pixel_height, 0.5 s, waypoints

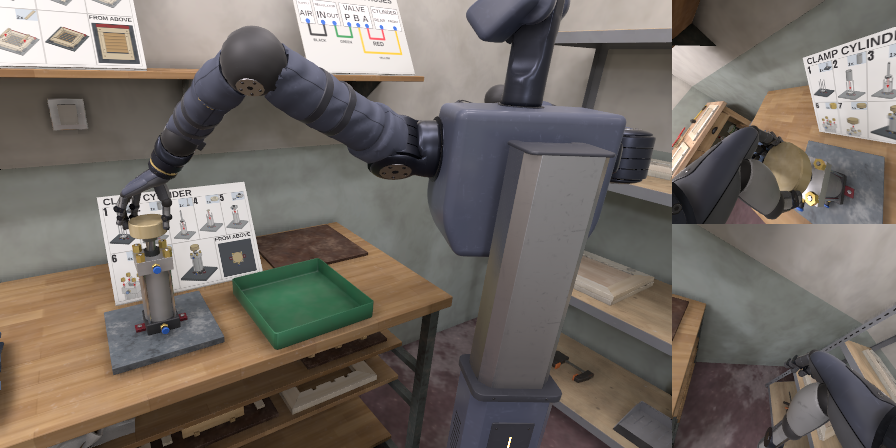R 432 278 1280, 0 100 0, 5 0 100, 96, tips 15 -12 123, 21 106 124, 4 106 125, -13 107 122, -28 104 102. L -400 359 876, 3 100 -3, 98 -3 -19, 68, tips 16 -14 124, 21 -97 126, 4 -97 125, -12 -92 121, -27 -94 108. Camera 647, 1 37 93, 100 -4 0

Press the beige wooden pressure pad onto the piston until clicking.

R471160368500500500500 L151223286500500500485t503452483i499525502m501521499r500500500l500500500
